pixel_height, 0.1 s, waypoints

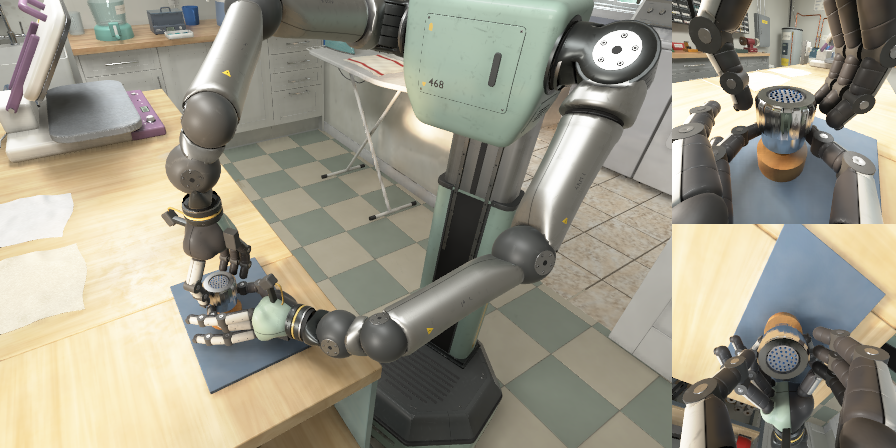R -203 519 533, 0 100 1, 40 -1 92, 67, tips 0 -43 145, 23 41 147, 0 41 147, -23 41 147. L -197 561 530, -90 11 41, 42 1 91, 43, tips 0 31 145, 23 -77 145, 0 -30 146, -23 -79 144. Base. Camera 619, 1 59 81, 100 -1 0

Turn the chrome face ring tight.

R218281100500423500499t500499500i500500500m500500500r500501500 L225299058500500500486t500477493i500500500m500536486r500500500 B500500500
